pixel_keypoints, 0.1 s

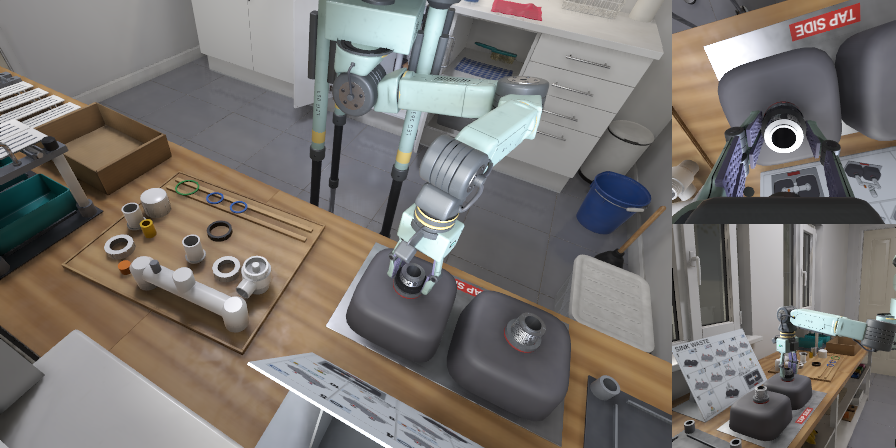R 141 93 674, -7 69 72, 74 52 -43, 54. Base. Camera 659, 7 -69 -72

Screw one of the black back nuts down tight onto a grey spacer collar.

R592507499567554506583595492 B500500500
